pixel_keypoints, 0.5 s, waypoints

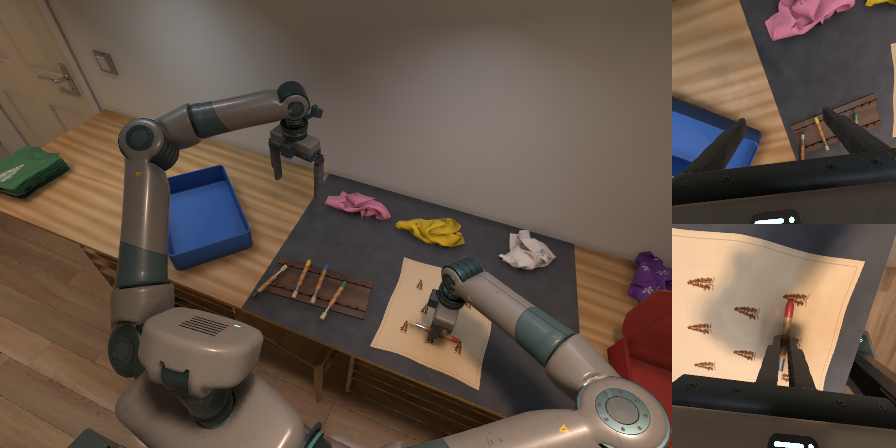R 264 286 964, -3 67 74, -40 67 -63, 13. L -111 -116 1036, -4 67 74, 85 41 -33, 128. Base. Camera 1820, 3 -67 -74

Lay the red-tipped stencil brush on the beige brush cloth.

R608627505597653502595665507 L459388500482453500441425500
